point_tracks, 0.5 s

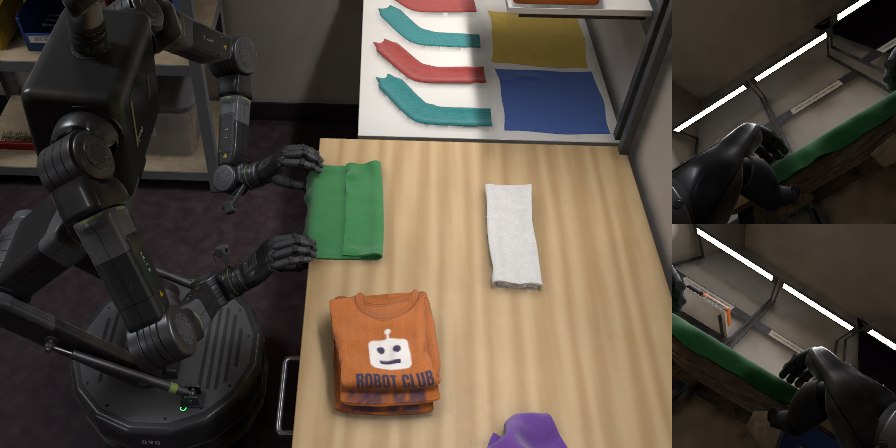R -58 64 1602, 98 2 22, 17 -69 -70, 46, tips 15 16 125, 21 77 126, 4 77 125, -12 78 122, -27 79 109. L -50 -106 1759, 96 28 -2, -17 64 75, 45, tips 15 -17 125, 21 -77 125, 4 -77 125, -12 -78 122, -28 -79 109. Base. Camera 2009, 0 -68 -74
0: (249.4, 253.1, 1.576)
1: (304.7, 264.2, 1.625)
2: (309.3, 243.2, 1.579)
3: (0.015, 0.016, 0.125)
4: (0.021, 0.077, 0.126)
5: (0.004, 0.077, 0.125)
6: (-0.012, 0.078, 0.122)
7: (-0.027, 0.079, 0.109)
10: (262.9, 162.1, 1.761)
11: (311.1, 186.1, 1.783)
12: (315.4, 166.6, 1.734)
13: (0.015, -0.017, 0.125)
14: (0.021, -0.077, 0.125)
15: (0.004, -0.077, 0.125)
16: (-0.012, -0.078, 0.122)
17: (-0.028, -0.079, 0.109)
base: (0.000, 0.000, 0.000)

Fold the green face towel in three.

0: (247.9, 252.8, 1.575)
1: (303.9, 262.2, 1.619)
2: (307.5, 245.5, 1.582)
3: (0.015, 0.024, 0.125)
4: (0.021, 0.069, 0.126)
5: (0.004, 0.070, 0.125)
6: (-0.012, 0.070, 0.122)
7: (-0.027, 0.073, 0.109)
10: (261.5, 161.0, 1.759)
11: (310.3, 183.0, 1.776)
12: (313.6, 167.8, 1.738)
13: (0.015, -0.026, 0.125)
14: (0.021, -0.070, 0.125)
15: (0.004, -0.070, 0.125)
16: (-0.012, -0.070, 0.122)
17: (-0.028, -0.072, 0.109)
